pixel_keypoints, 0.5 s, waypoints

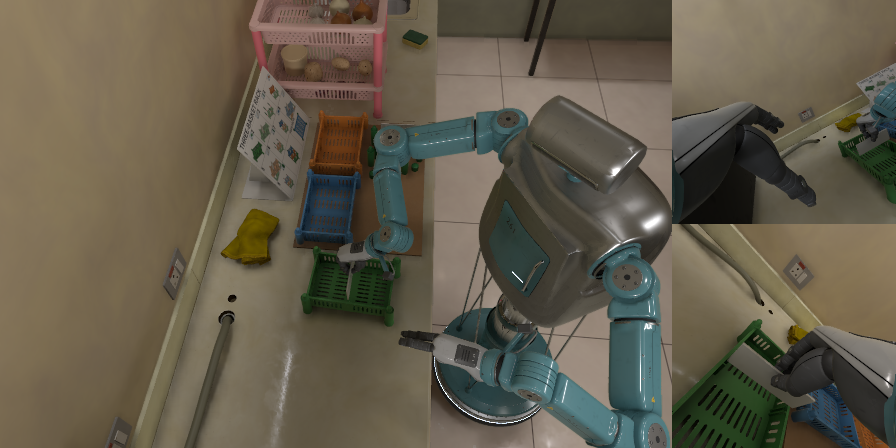R 40 128 1477, -1 52 85, -98 -18 10, 0, tips 15 38 124, 21 52 126, 5 53 126. L 192 246 1067, -30 16 94, 92 33 23, 96, tips 15 12 123, 21 -106 124, 4 -106 125. Base. Camera 1418, -6 -58 -81

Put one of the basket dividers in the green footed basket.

R515537497517566498510564498t501512496i499491496m500496498 L624685500 B500500500
